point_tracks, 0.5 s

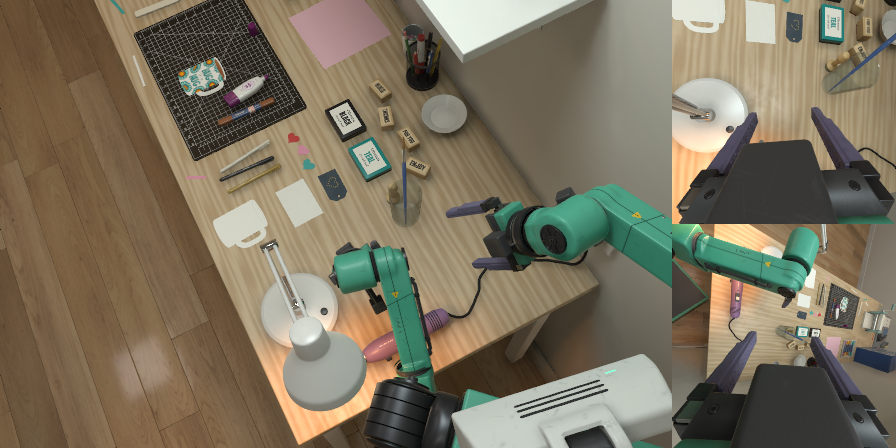R 206 22 1072, -39 7 92, -48 -87 -14, 80. L 41 70 1381, 4 -4 100, 80 -59 -6, 80. Camera 1423, -10 -41 -91
0: (515.2, 232.5, 0.962)
1: (480.9, 264.4, 1.079)
2: (452.0, 209.0, 1.065)
10: (354.5, 264.0, 1.262)
11: (375.3, 243.1, 1.378)
12: (335.5, 272.4, 1.384)

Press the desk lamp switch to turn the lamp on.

done
